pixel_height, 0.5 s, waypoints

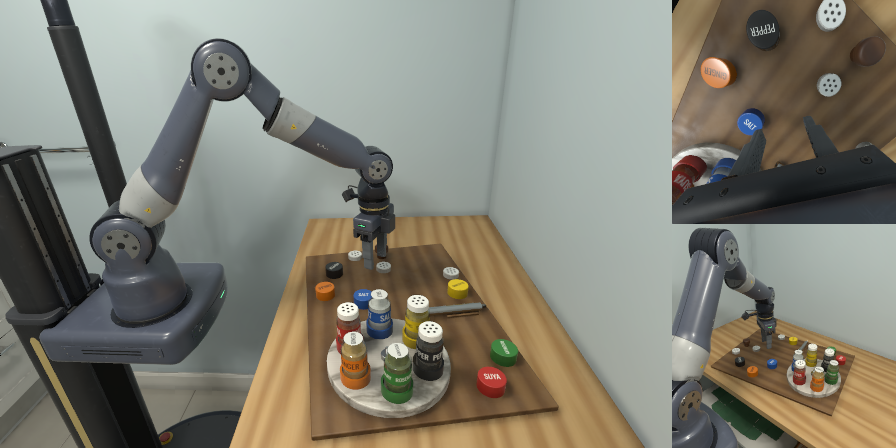R 65 455 766, 1 100 -1, 54 0 84, 54. Base. Camera 556, -3 43 90, 100 6 0

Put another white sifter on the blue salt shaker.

R382251067501504500500 B500500500
